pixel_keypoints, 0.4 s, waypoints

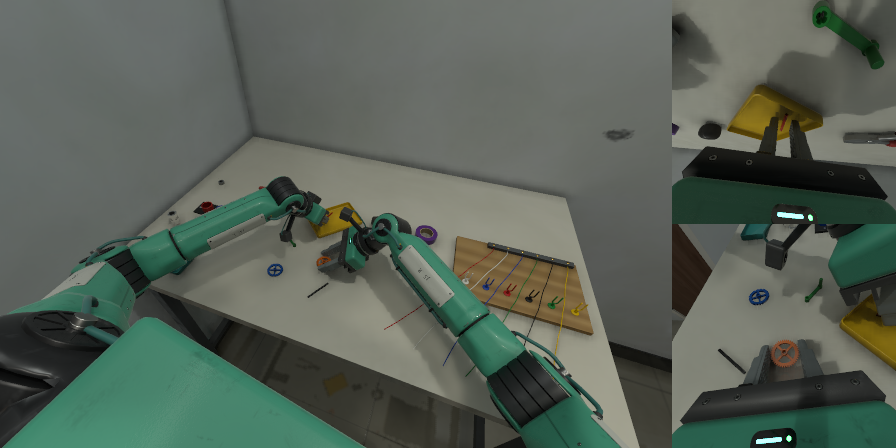R -29 97 771, -75 39 53, 13 -70 70, 41. L -43 -19 877, 38 23 90, -78 -44 44, 18. Camera 1448, 0 -71 -70

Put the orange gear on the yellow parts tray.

R524529500487558518489548482 L459452451474468458484476457
